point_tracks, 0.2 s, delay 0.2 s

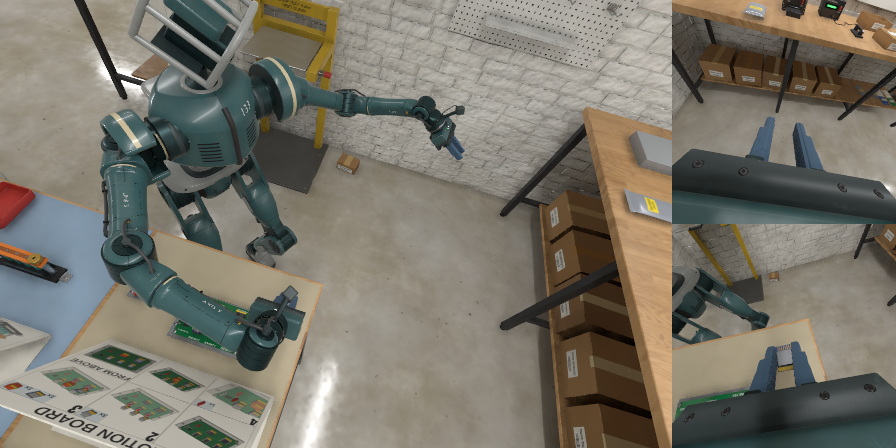R -115 182 794, 12 -19 97, 95 30 -6, 21. L 432 -248 1155, 69 62 36, -38 74 -55, 27. Base. Camera 888, 13 -54 -83
0: (271.8, 322.9, 0.677)
1: (279.0, 295.9, 0.795)
2: (295.0, 301.3, 0.793)
10: (438.6, 127.2, 1.112)
11: (457.3, 156.4, 1.142)
12: (459.7, 148.1, 1.168)
base: (0.000, 0.000, 0.000)

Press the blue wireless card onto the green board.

0: (272.0, 322.8, 0.678)
1: (283.2, 297.2, 0.796)
2: (291.0, 299.9, 0.794)
base: (-0.001, 0.007, -0.018)
